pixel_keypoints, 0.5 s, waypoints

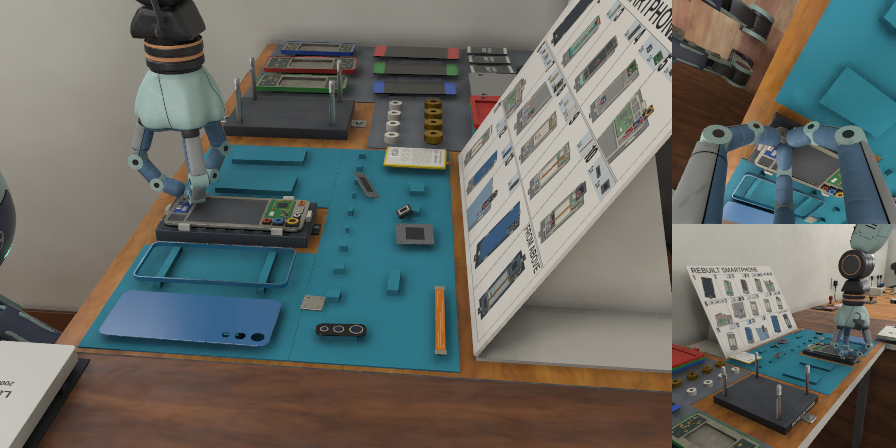R -166 -32 861, 0 88 47, 99 5 -10, 9, tips 0 -13 132, 10 6 132, -11 7 132. Base. Camera 399, 0 -88 -47

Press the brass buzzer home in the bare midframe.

R342296497338448497367450497t500499501i502500501m499500500 B500500500
